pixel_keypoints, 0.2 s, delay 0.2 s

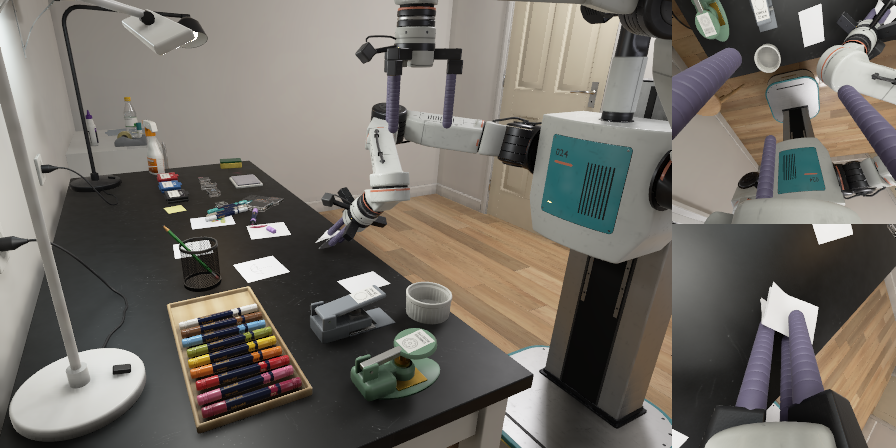R -3 36 1145, -50 48 72, -51 -84 21, 21. L 134 -185 796, 0 93 36, -44 -32 84, 116. Camera 488, 0 -93 -36

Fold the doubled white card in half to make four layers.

R522482502509541490496518500 L577240500
